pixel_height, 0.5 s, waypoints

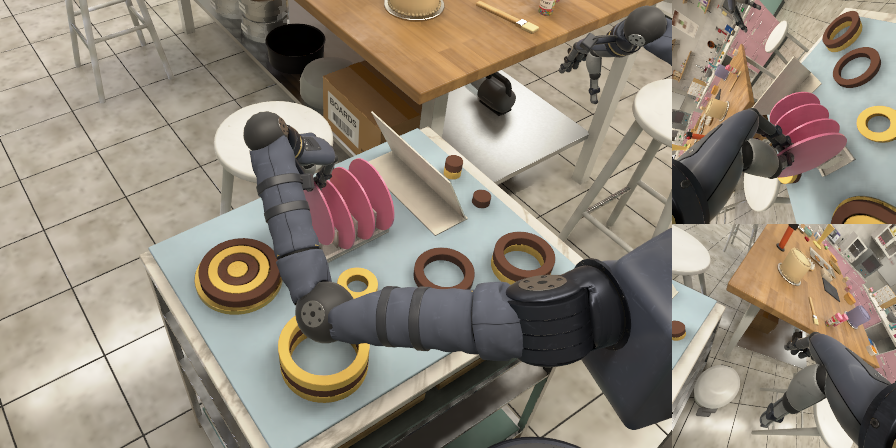R 532 866 1210, 0 100 0, -31 0 95, 96, tips 15 -12 123, 21 106 124, 4 106 125, -13 107 122, -28 104 102. L -41 907 935, -11 98 18, -83 1 -55, 0, tips 15 -38 124, 23 -52 126, 7 -52 125, -10 -40 61, -21 -40 55. Base. Camera 1128, 0 74 67, 100 0 0

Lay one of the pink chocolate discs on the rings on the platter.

R578082262t500500500 L291183244517476483500t502486495i498508497m499505497r500499496l500500497 B500500500
